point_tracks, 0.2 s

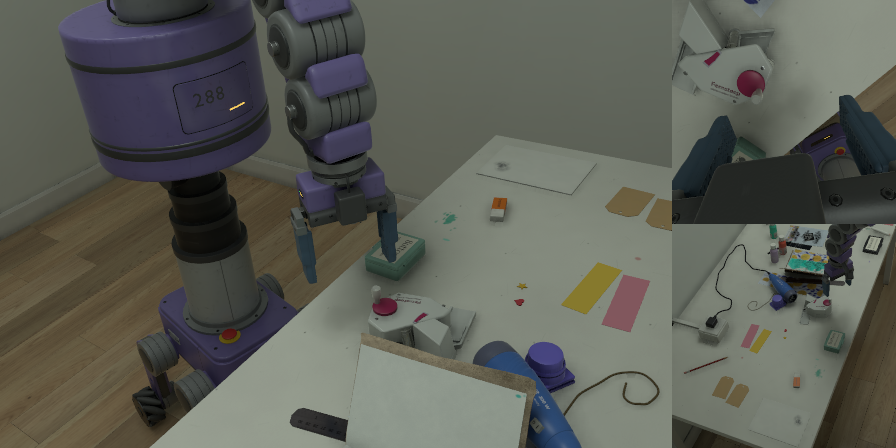R 17 45 862, 11 85 52, -95 24 -20, 94. Camera 624, -10 -84 -53
0: (338.4, 174.0, 0.800)
1: (390.8, 247.3, 0.874)
2: (305.1, 270.0, 0.851)

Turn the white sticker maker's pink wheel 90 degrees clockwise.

0: (355.4, 177.3, 0.808)
1: (406.0, 249.7, 0.881)
2: (321.4, 272.3, 0.858)
